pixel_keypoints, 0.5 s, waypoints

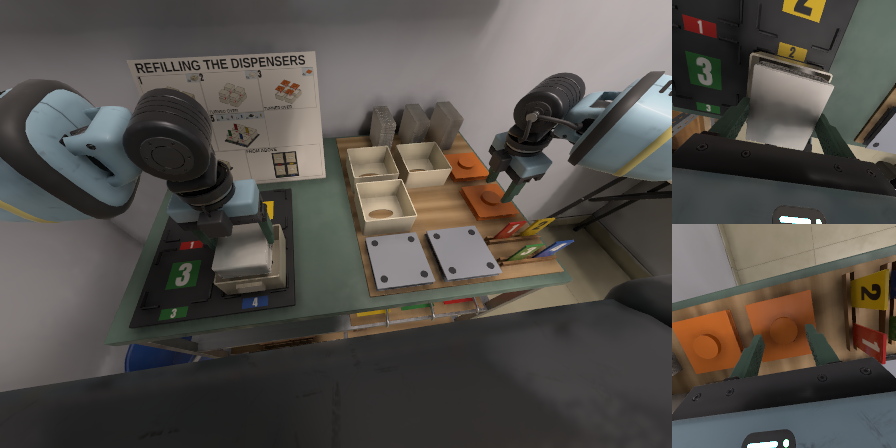R 396 -88 543, 21 54 82, 13 81 -57, 58. L -169 28 405, 0 58 82, 99 -12 8, 88. Base. Head -8 55. Camera 1303, 0 -58 -82

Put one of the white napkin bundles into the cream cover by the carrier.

R675400552649445528659466560 L389481608438533580388544583 B500500500 E501499
